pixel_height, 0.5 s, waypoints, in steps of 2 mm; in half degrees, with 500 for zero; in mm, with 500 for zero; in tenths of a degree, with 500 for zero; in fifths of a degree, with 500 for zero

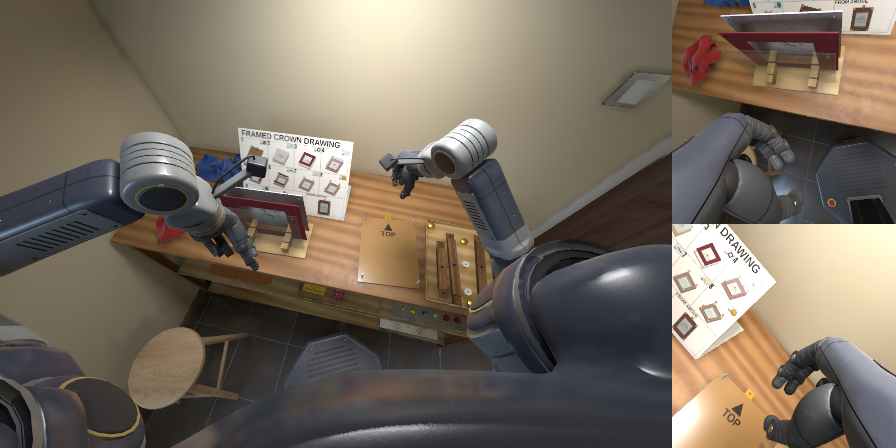R 167 434 390, 1 100 0, -10 1 99, 29, tips 15 24 124, 24 67 126, 6 69 125, -10 40 66, -21 39 60. L -169 413 182, 31 86 -41, 48 -51 -71, 29, tips 15 -25 124, 23 -69 125, 6 -69 125, -10 -40 66, -21 -39 60. Base. Head -13 57. Camera 1556, 0 84 54, 100 0 0

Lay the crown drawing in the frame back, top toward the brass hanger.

R353183555500501500486t500506499i500497499m500495499r500500499l501500500 L268265545483463485503t500502500i500499500m499498500r500500501l500500500 B499500500 E500500
